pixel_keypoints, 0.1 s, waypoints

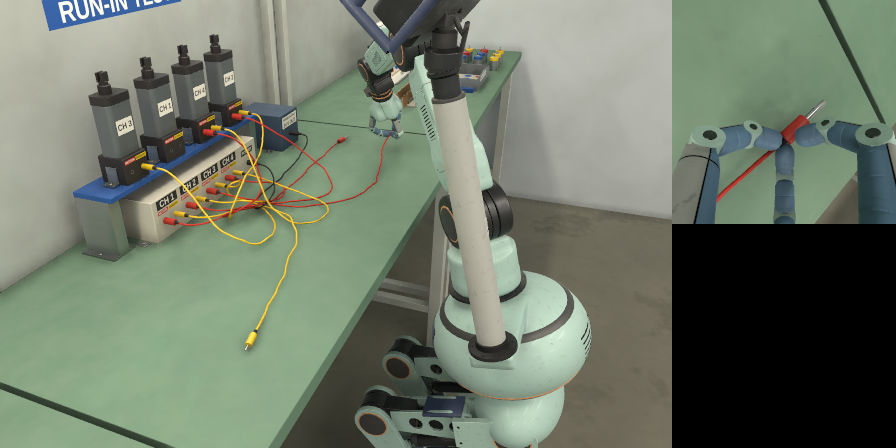R 167 -265 1709, 25 62 75, 97 -17 -19, 11, tips 0 -11 132, 17 10 131, -8 5 132. Base. Camera 631, -3 -88 -48

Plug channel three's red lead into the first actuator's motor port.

R545308489550357489557355491t500505497i495497497m506495495 B500500500
